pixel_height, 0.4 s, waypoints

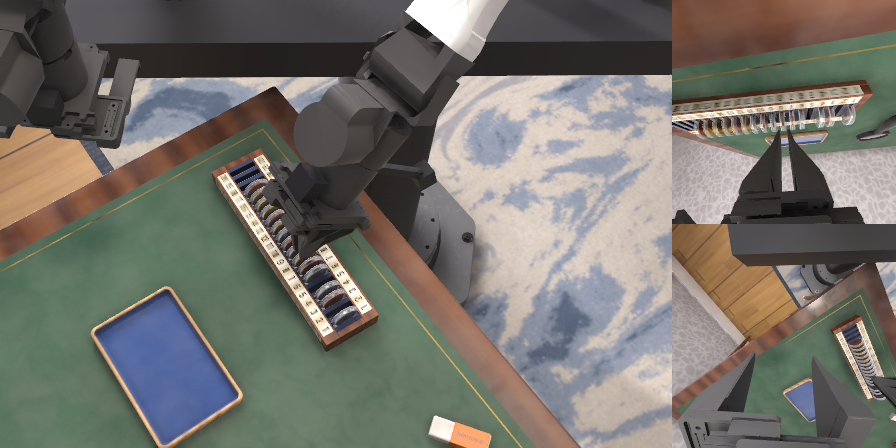R -239 704 548, -1 100 2, 100 1 -9, 75. L -10 807 431, -55 76 -35, 53 -1 -85, 10. Camera 858, 3 87 50, 100 -3 0

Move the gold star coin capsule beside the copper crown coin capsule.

R089100154500500500500 L306248043500500500490
